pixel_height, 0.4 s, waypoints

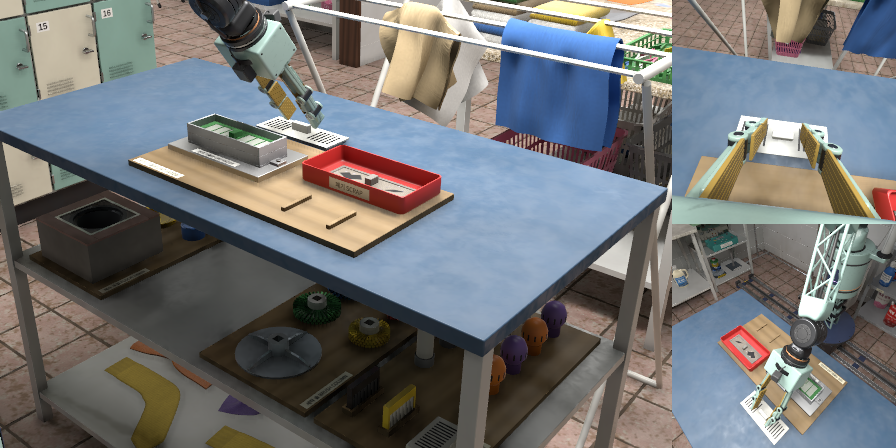R -72 591 1668, 39 80 46, 76 0 -64, 66. Camera 645, 0 45 89, 100 0 0

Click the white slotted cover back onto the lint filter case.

R299116043500500500500
